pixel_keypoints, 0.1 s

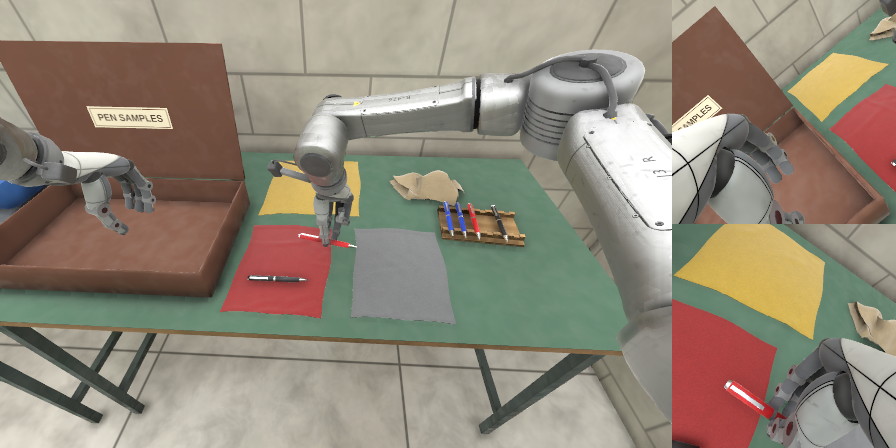R -17 29 648, -6 92 38, 31 -35 88, 7, tips 16 38 134, 25 62 136, 6 62 135, -11 46 60. L -348 -14 509, 0 73 69, -14 68 -72, 39, tips 14 -23 134, 25 -78 136, 6 -78 135, -11 -79 131. Base. Camera 1373, 0 -73 -69

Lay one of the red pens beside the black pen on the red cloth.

R471446497468529495471524486t499511496i499494498m501496498r500500500 L259394501285506497309469504t500500500i500499500m500500500r500499500 B500500500
